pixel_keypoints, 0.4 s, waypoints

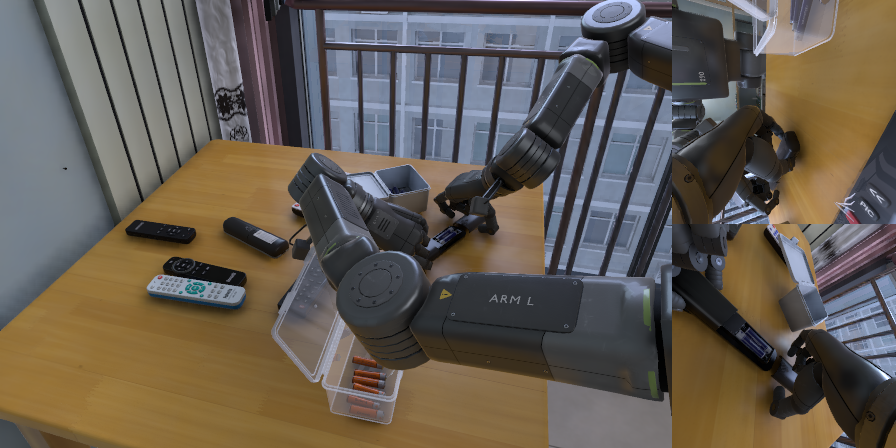R 245 2 973, 21 68 70, -71 -39 59, 33, tips 15 14 107, 16 80 107, 6 44 73, -10 41 62, -21 38 57. L 134 58 878, 50 34 79, -69 -39 61, 17, tips 12 -25 124, 14 -69 125, 7 -45 62, -10 -43 56, -22 -42 51. Base. Camera 573, -5 -82 -58

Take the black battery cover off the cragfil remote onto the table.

R626427496640505499618490495t501500499i500498500m500500500r500500503l500500502 L548519504573550498583558509t508460483i508539482m500501501r500500500l500500500 B500500500
